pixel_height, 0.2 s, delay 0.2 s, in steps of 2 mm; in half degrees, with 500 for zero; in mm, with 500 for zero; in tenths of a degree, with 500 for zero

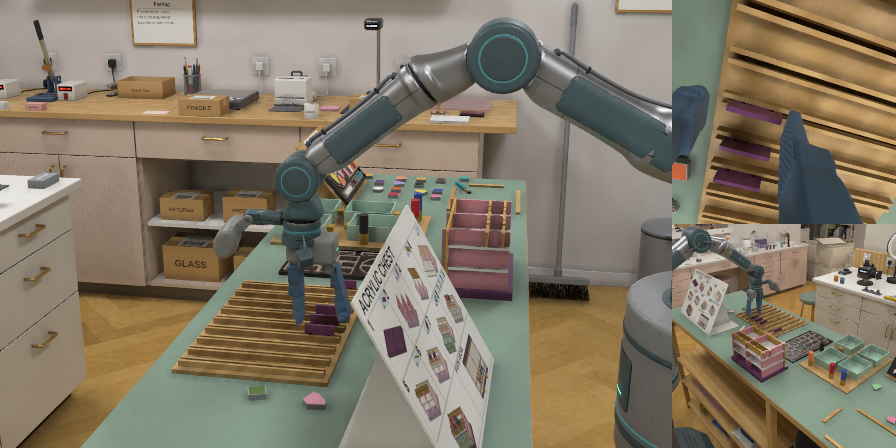R -60 607 1405, 0 100 1, -98 0 19, 63. Base. Camera 1522, 0 30 95, 100 1 0

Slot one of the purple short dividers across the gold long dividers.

R304325446500500500500 B500500500
